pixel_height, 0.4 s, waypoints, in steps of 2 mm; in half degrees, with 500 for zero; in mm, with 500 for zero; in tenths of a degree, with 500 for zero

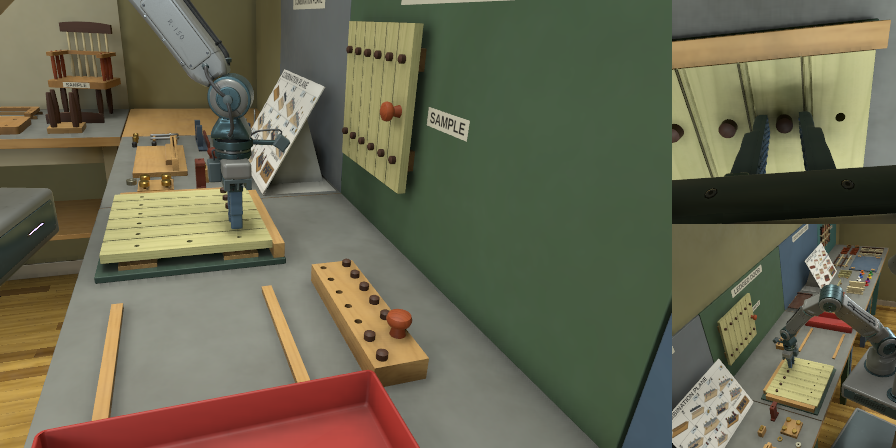R -171 344 835, 0 100 0, 31 0 -95, 25. Base. Camera 1212, 2 38 92, 100 -5 0

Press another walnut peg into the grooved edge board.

R236210443500500500500 B500500500
